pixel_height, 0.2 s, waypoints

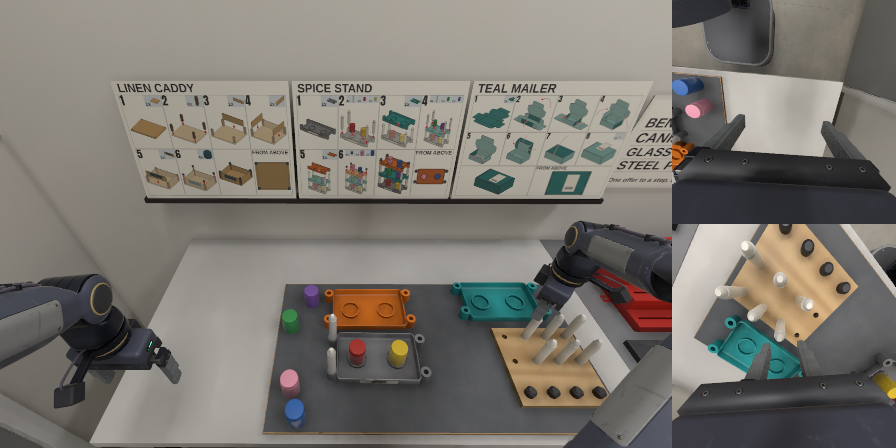R 484 636 424, -1 100 0, -71 -1 -71, 37. L -348 570 242, 0 100 0, -100 0 0, 110. Base. Head 0 41. Camera 787, 0 66 75, 100 0 0

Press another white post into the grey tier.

R544308149500500499500 L140375218500500500500 E499500
